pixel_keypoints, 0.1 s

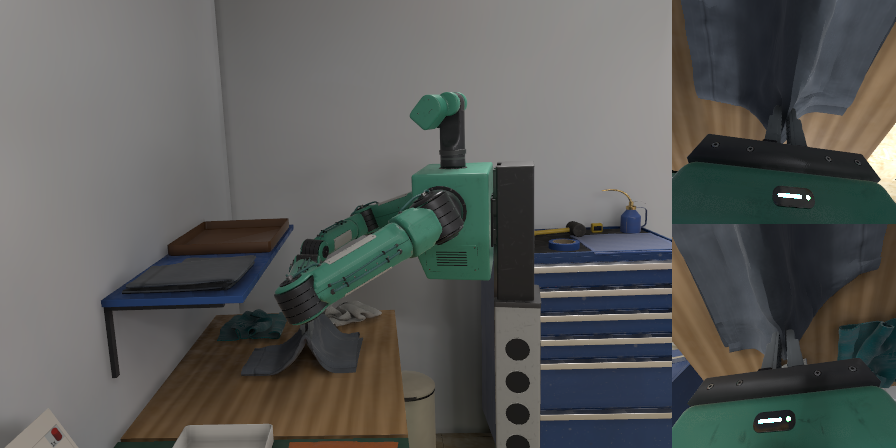R -71 290 2019, -1 98 18, -100 -2 7, 9. L -87 329 1828, -1 98 19, 100 3 -7, 8. Base. Camera 753, -5 -98 -18

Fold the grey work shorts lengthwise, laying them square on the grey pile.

R482561497483614498477613498 L474588498475646498469644498 B500500500
